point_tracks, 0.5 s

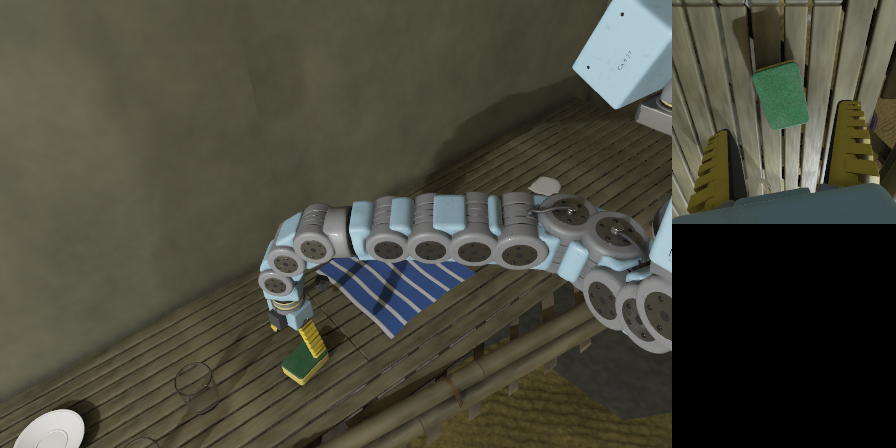R -81 255 1170, 11 75 65, 76 36 -54, 92. Base. Camera 1046, -10 -75 -65
0: (288.7, 303.7, 1.092)
1: (279.8, 327.7, 1.201)
2: (316.6, 352.2, 1.140)
base: (0.000, 0.000, 0.000)

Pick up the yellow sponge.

0: (290.3, 307.8, 1.102)
1: (280.9, 331.0, 1.211)
2: (317.5, 355.8, 1.150)
